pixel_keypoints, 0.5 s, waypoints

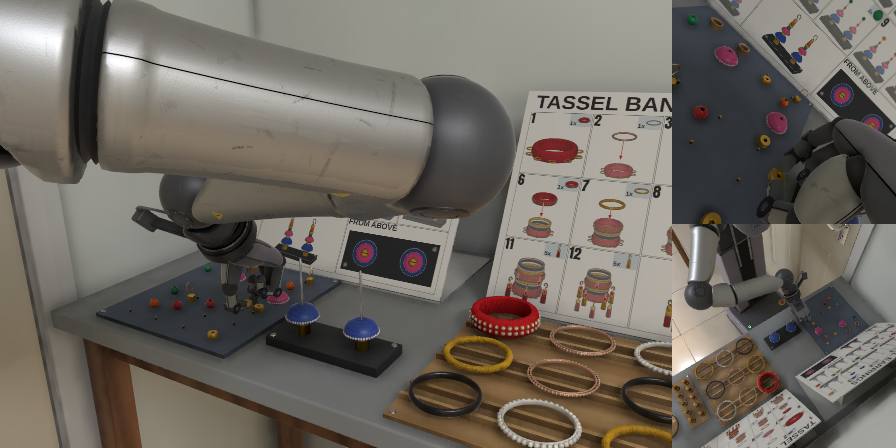R -106 104 743, -8 93 37, 59 -25 77, 2, tips 14 27 90, 15 49 91, 5 36 56, -8 34 50. Base. Camera 1143, -3 -96 -29

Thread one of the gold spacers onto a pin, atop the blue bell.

R480381397468540405478533402t501504499i501497499m500501498r500501499 B500500500
